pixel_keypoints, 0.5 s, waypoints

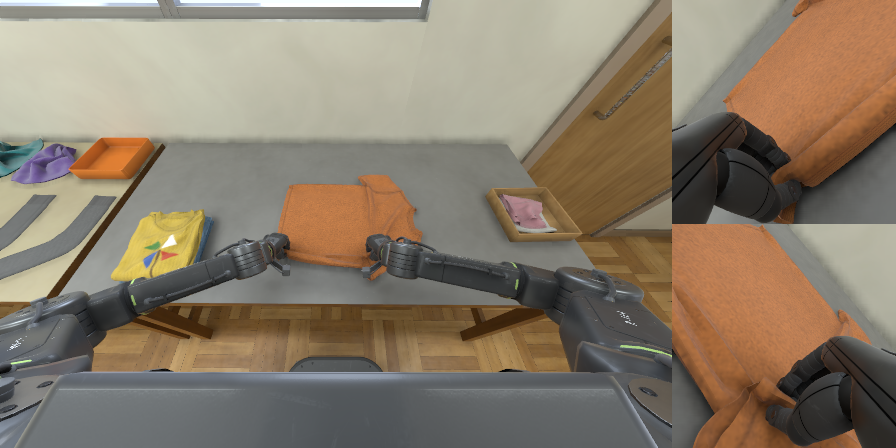R 107 95 673, -1 54 84, -24 -82 52, 0, tips 14 36 103, 17 49 105, 3 48 105, -10 44 103, -23 45 92. L -157 91 684, 1 52 85, -21 84 -51, 0, tips 14 -36 102, 17 -49 105, 4 -49 105, -11 -45 103, -23 -47 92. Base. Head 0 54. Camera 1403, 0 -58 -81

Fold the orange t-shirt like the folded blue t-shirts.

R545511453538544466536539459t500512495i499490496m500496498r500499500l500500500 L438514502446549497450536504t500490496i500509497m500504499r500501500l500500500 B500500500
